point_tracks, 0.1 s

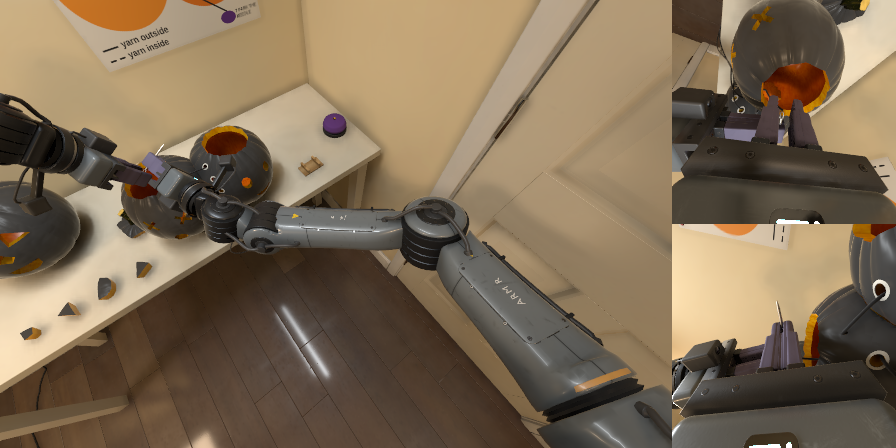R -366 -124 522, -79 -55 26, 19 17 97, 2. L -394 -97 516, 12 8 99, -81 -57 14, 18. Base. Camera 631, 0 -46 -89
0: (191.8, 192.5, 0.491)
1: (147.8, 159.1, 0.511)
2: (157.5, 163.6, 0.533)
10: (67.6, 153.6, 0.397)
11: (129.8, 169.0, 0.518)
12: (143.2, 179.4, 0.513)
base: (0.000, 0.000, 0.000)

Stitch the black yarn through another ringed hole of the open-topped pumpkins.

0: (191.8, 192.5, 0.491)
1: (148.3, 159.3, 0.512)
2: (157.0, 163.3, 0.531)
10: (67.4, 153.6, 0.397)
11: (132.4, 171.0, 0.517)
12: (140.4, 177.3, 0.514)
